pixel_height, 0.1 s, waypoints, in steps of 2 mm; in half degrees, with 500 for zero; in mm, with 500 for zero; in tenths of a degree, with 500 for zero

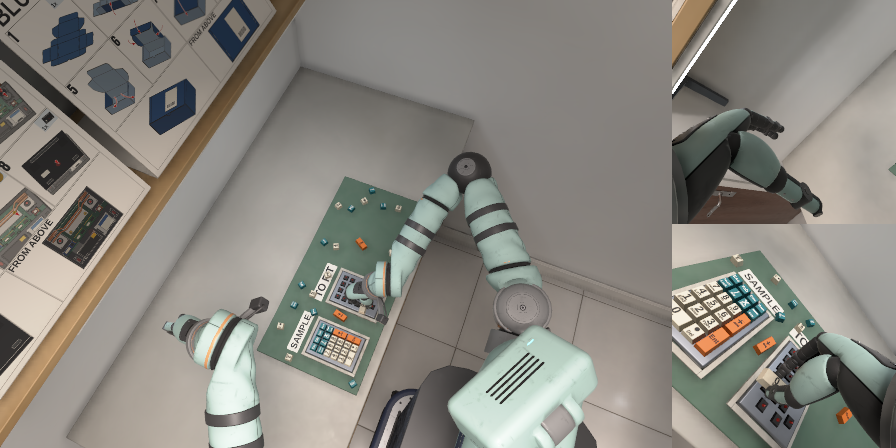R 38 1196 387, 22 97 -9, -91 24 34, 5, tips 13 27 105, 13 51 106, 6 37 59. L -244 811 204, 0 100 0, 92 0 -40, 81, tips 13 10 103, 18 -89 104, 3 -90 105. Base. Camera 2113, -2 89 46, 100 3 0

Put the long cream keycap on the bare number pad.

R371301453500506498495t501505498i500494498m500500500 L203338651500500500500 B500500500
